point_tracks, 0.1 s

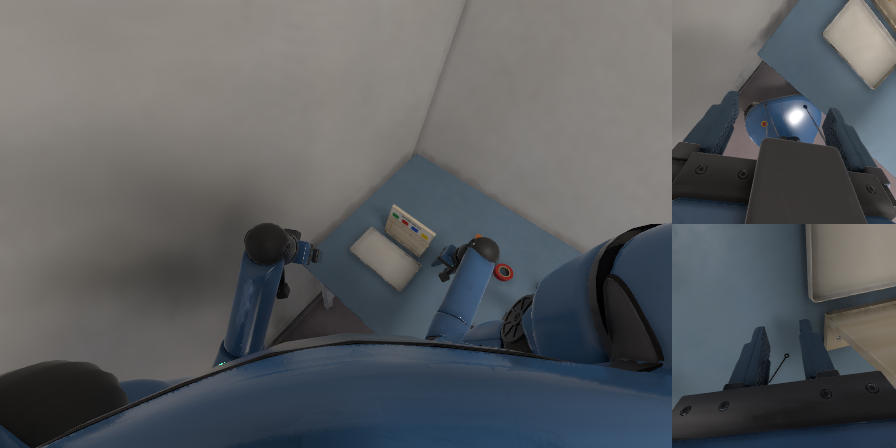R 359 148 909, -14 34 93, -75 -65 13, 34. L -93 77 685, 12 19 97, 98 16 -16, 94. Base. Camera 934, 0 -49 -87
0: (459.7, 258.5, 0.797)
1: (446.0, 271.3, 0.906)
2: (433.4, 260.9, 0.912)
10: (284.5, 248.4, 0.568)
11: (320.2, 256.8, 0.676)
12: (278.2, 249.0, 0.694)
base: (0.000, 0.000, 0.000)

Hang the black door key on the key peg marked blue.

0: (471.4, 247.9, 0.821)
1: (453.2, 265.7, 0.920)
2: (443.7, 252.6, 0.934)
10: (284.7, 248.4, 0.568)
11: (320.3, 256.8, 0.676)
12: (278.2, 249.0, 0.694)
